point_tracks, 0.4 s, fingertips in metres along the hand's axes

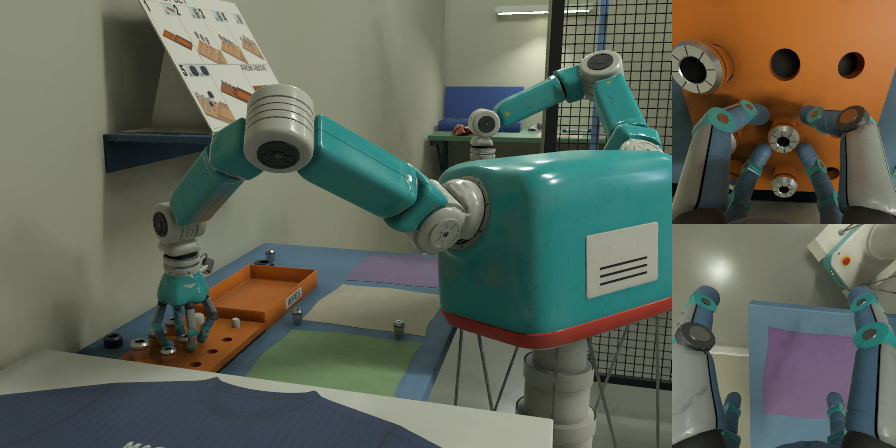R 360 -35 1733, 1 98 22, -84 13 -53, 126, tips 0 -73 123, 72 0 123, 0 72 123, -72 0 123. L -259 199 1201, -1 96 28, 89 -12 44, 39, tips 0 27 123, 26 0 123, 0 -26 123, -26 0 123. Base. Camera 488, -1 -98 -22
0: (481.5, 160.6, 1.707)
1: (500.8, 205.4, 1.771)
2: (457.8, 212.2, 1.694)
3 thumb: (0.000, -0.073, 0.123)
4 index: (0.072, 0.000, 0.123)
5 middle: (0.000, 0.072, 0.123)
6 ring: (-0.072, 0.000, 0.123)
10: (181.2, 273.0, 1.167)
11: (201.4, 335.2, 1.214)
12: (167.4, 341.7, 1.188)
13 thumb: (0.000, 0.027, 0.123)
14 index: (0.026, 0.000, 0.123)
15 middle: (0.000, -0.026, 0.123)
16 ring: (-0.026, 0.000, 0.123)
base: (0.000, 0.000, 0.000)

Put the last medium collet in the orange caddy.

0: (481.5, 160.7, 1.707)
1: (500.8, 205.5, 1.771)
2: (457.8, 212.2, 1.694)
10: (181.2, 262.8, 1.165)
11: (201.4, 325.5, 1.212)
12: (167.3, 331.9, 1.186)
